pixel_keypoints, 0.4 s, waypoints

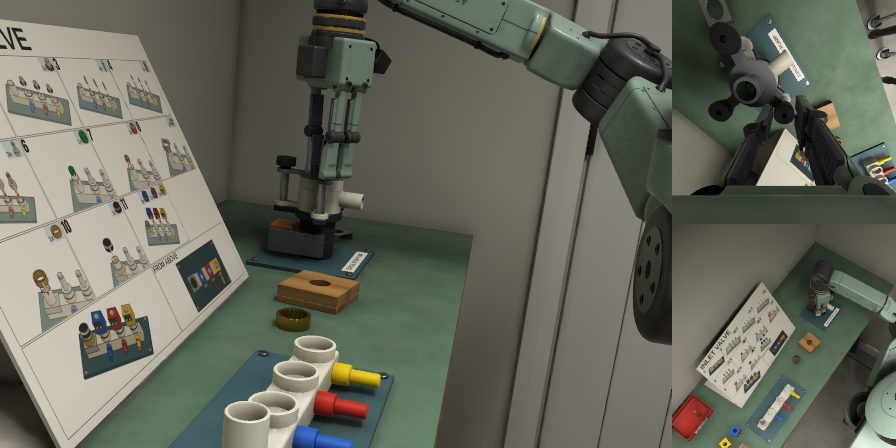R -13 -77 908, -10 97 22, 66 23 -71, 29. Base. Camera 261, 10 -97 -21

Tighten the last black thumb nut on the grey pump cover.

R499256500465401478512408522 B500500500
